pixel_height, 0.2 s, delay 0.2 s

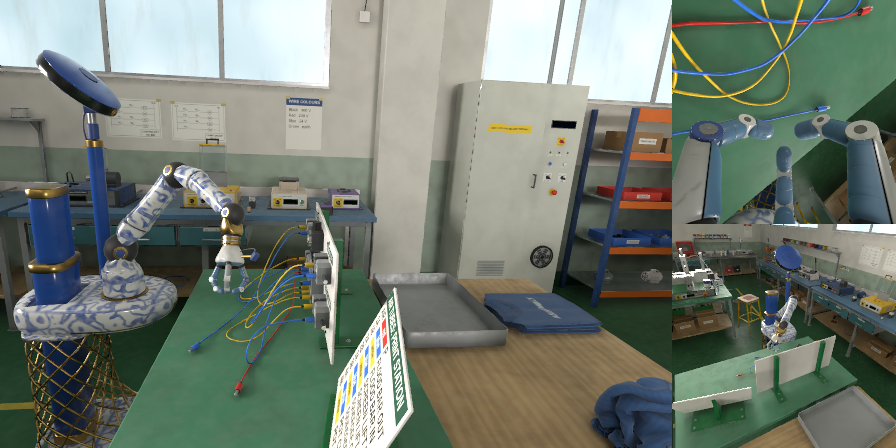R -311 532 1173, 2 91 -41, -78 -24 -58, 27, tips 0 -21 133, 19 11 132, -18 11 133. Base. Camera 647, 1 24 97, 100 -4 0

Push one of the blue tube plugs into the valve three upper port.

R204322059482544498501i500500501m500500500 B500500500
